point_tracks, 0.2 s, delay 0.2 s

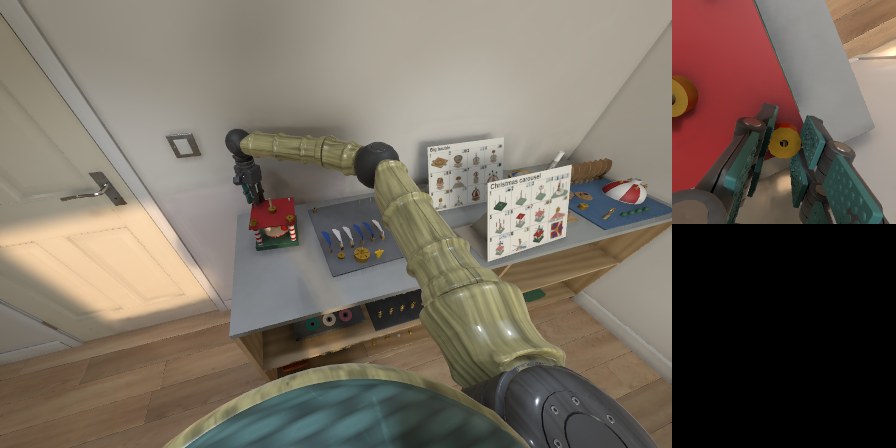R -326 -103 909, -1 74 67, -88 -33 35, 23. Base. Head -21 42. Camera 1489, 0 -74 -67
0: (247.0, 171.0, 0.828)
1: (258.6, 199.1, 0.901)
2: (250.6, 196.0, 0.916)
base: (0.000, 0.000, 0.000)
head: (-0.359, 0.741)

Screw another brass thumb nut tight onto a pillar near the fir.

0: (247.0, 171.4, 0.830)
1: (254.7, 199.3, 0.903)
2: (254.8, 196.5, 0.917)
